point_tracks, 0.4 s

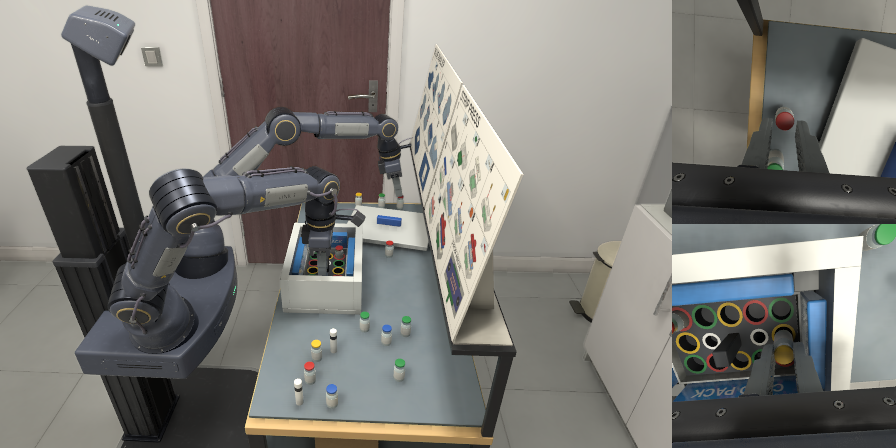R -32 106 1117, 2 86 52, -6 52 -85, 19. L 205 -110 1512, 26 83 49, -6 52 -85, 24. Base. Camera 774, -2 -85 -52
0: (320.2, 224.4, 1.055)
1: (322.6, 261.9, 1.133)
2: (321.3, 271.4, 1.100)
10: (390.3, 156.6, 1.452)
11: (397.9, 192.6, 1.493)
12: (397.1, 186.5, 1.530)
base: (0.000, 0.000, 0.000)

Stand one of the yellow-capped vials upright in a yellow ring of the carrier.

0: (320.4, 231.9, 1.065)
1: (322.5, 270.8, 1.136)
2: (321.8, 275.8, 1.119)
10: (391.9, 160.7, 1.459)
11: (399.6, 197.4, 1.494)
12: (398.5, 189.4, 1.542)
